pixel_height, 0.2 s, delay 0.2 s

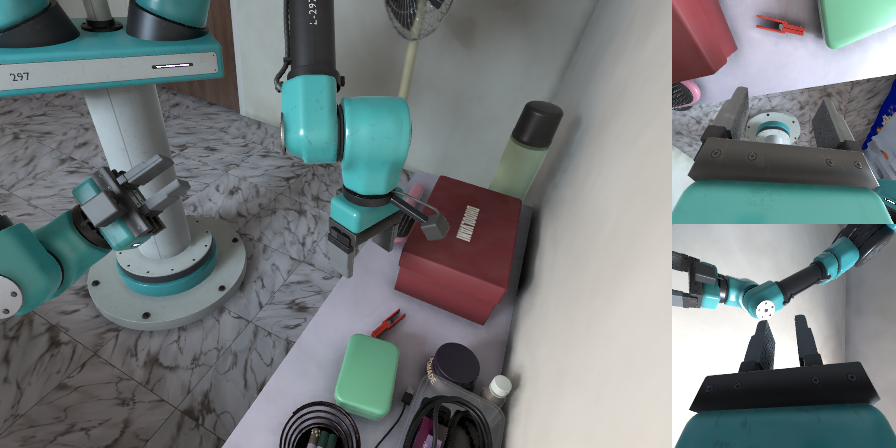R -196 287 413, 78 -50 39, -63 -59 50, 28. L 72 393 402, 5 100 -7, -74 -1 -67, 78. Camera 521, 5 65 76, 100 -8 0

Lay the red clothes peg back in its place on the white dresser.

R168175234500500500500 L361250129500500500500
